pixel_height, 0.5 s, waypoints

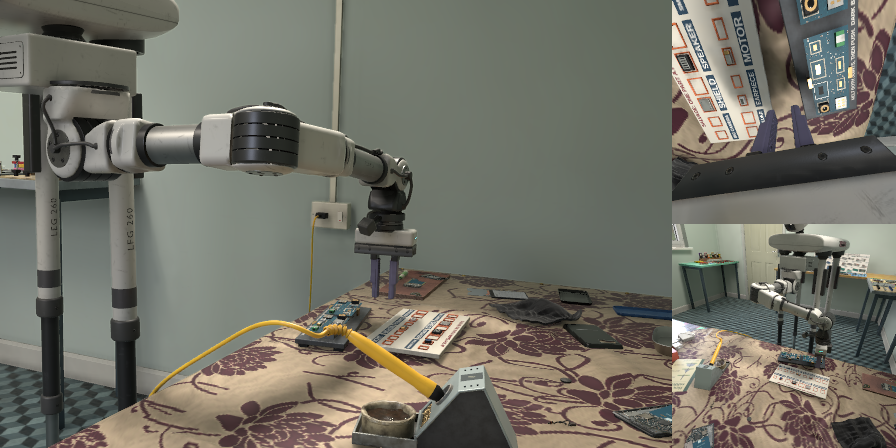R 101 272 1203, 0 100 -1, -96 1 28, 21. Base. Camera 332, 0 12 99, 100 -4 0

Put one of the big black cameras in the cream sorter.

R355291052500495502500 B500500500
